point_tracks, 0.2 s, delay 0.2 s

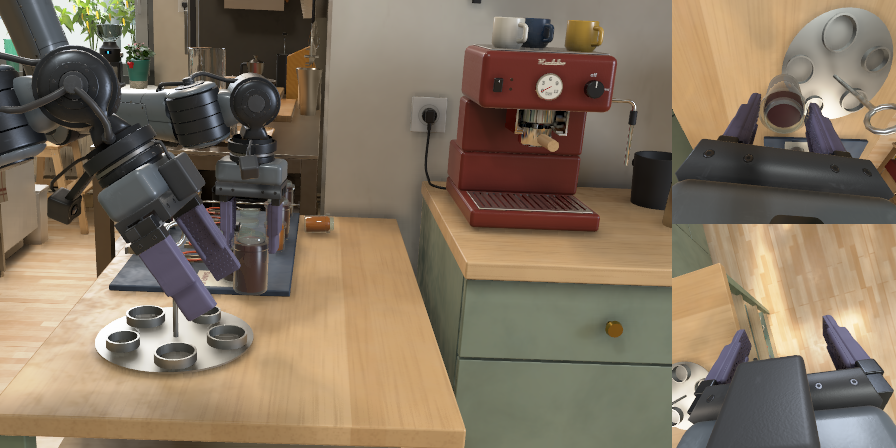R -118 54 709, 53 83 19, -8 27 -96, 94. L -125 26 1120, -4 96 28, -99 -8 11, 57. Base. Camera 1302, 4 -96 -28
0: (135.1, 172.7, 0.687)
1: (222.7, 261.5, 0.764)
2: (193.2, 303.2, 0.654)
10: (251.2, 160.8, 1.087)
11: (224.7, 238.5, 1.125)
12: (275.7, 242.7, 1.116)
base: (0.000, 0.000, 0.000)

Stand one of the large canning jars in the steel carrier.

0: (134.7, 172.9, 0.687)
1: (222.4, 261.5, 0.764)
2: (192.9, 303.4, 0.655)
10: (197.2, 181.4, 1.028)
11: (172.3, 263.4, 1.063)
12: (222.8, 267.1, 1.058)
